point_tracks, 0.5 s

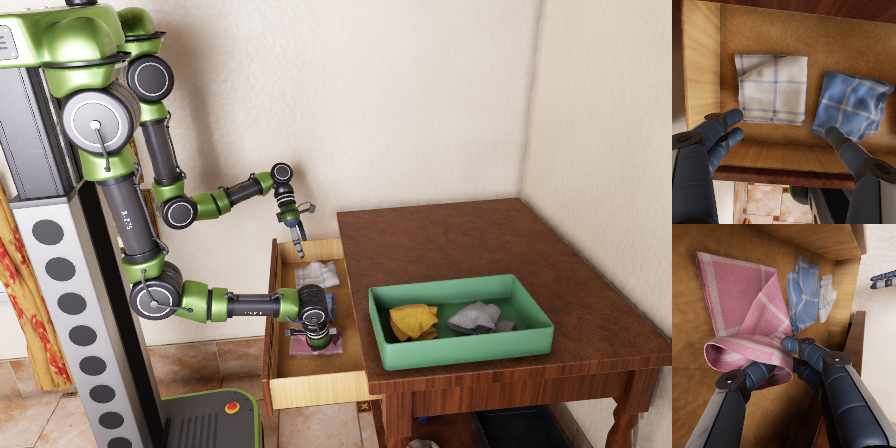R -38 290 1391, 5 14 99, -11 -98 14, 0, tips 0 -4 146, 12 6 147, -12 4 147. L -116 70 1662, 26 86 44, 8 43 -90, 90, tips 0 54 146, 12 -53 147, -12 -52 147. Base. Camera 1542, -5 -90 -43
0: (317.5, 331.4, 1.272)
1: (321.5, 331.8, 1.389)
2: (320.7, 324.5, 1.392)
3: (0.000, -0.004, 0.146)
4: (0.012, 0.006, 0.147)
5: (-0.012, 0.004, 0.147)
10: (288.9, 212.7, 1.610)
11: (300.1, 252.5, 1.613)
12: (299.6, 236.8, 1.711)
13: (0.000, 0.054, 0.146)
14: (0.012, -0.053, 0.147)
15: (-0.012, -0.052, 0.147)
base: (0.000, 0.000, 0.000)

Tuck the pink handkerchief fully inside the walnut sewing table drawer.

0: (315.5, 307.0, 1.287)
1: (317.4, 316.6, 1.399)
2: (316.9, 309.3, 1.405)
3: (0.000, 0.028, 0.124)
4: (0.012, -0.021, 0.131)
5: (-0.012, -0.022, 0.132)
10: (288.9, 212.7, 1.610)
11: (300.1, 252.5, 1.613)
12: (299.6, 236.8, 1.712)
14: (0.012, -0.052, 0.147)
15: (-0.012, -0.053, 0.147)
